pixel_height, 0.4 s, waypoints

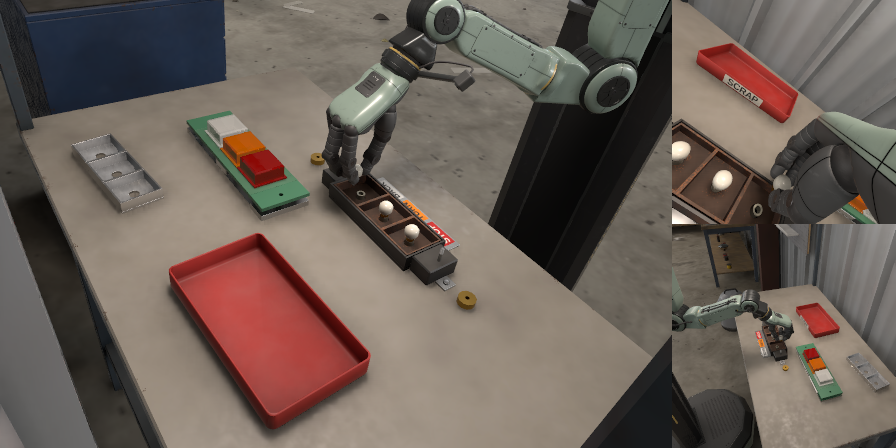R 88 518 740, 0 100 0, -83 0 -56, 13, tips 19 40 148, 31 70 150, 8 72 150, -13 52 67. Base. Camera 597, 7 65 75, 99 -10 0

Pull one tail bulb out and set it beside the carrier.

R320186065500500500488t501506499i499496499m500497499r500500501 B500500500
